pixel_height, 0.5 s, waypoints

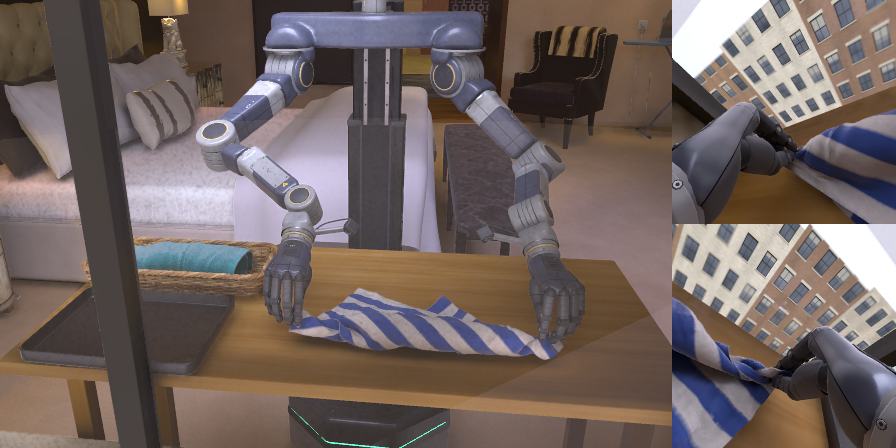R -81 563 978, -6 93 -37, -13 -37 -92, 0, tips 15 37 125, 22 50 126, 6 47 126, -13 47 122, -28 49 110. L 356 565 917, -6 93 -37, -13 36 92, 0, tips 14 -40 124, 24 -48 125, 4 -50 126, -13 -47 121, -28 -49 109. Base. Camera 617, 0 36 93, 100 1 0

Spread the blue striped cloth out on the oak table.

R293334027490500501501t503533484i497481492m499491495r500500500l500500500 L546351027490499502500t504471486i495515492m500509495r500500500l501500500
